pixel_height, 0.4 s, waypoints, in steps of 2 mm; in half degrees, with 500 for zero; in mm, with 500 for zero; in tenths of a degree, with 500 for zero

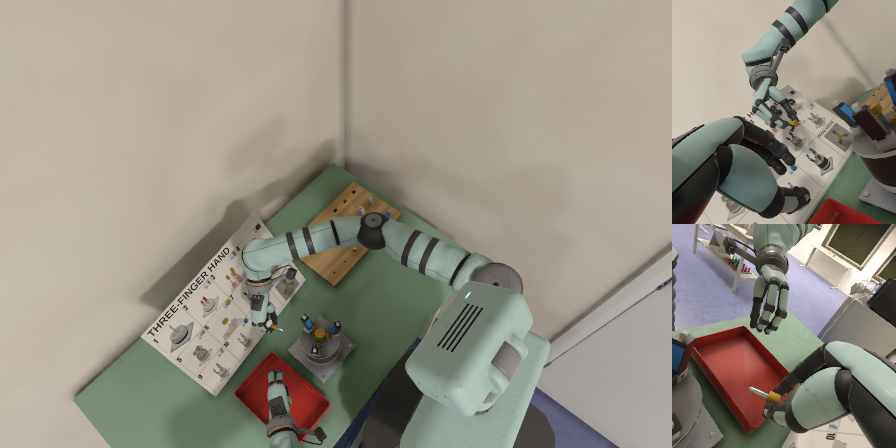R -179 1108 389, 27 95 -12, -37 -1 -93, 1, tips 13 30 104, 13 49 106, 6 38 54. L -147 1129 254, -4 82 58, 36 55 -75, 24, tips 13 -21 104, 18 -58 105, 4 -58 105. Base. Camera 2086, -1 85 53, 100 1 0

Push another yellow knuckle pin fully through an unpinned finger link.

R287340464494482479499t501508497i501491497m500500500 L282381479500500500499t500500500i500500501m500500499
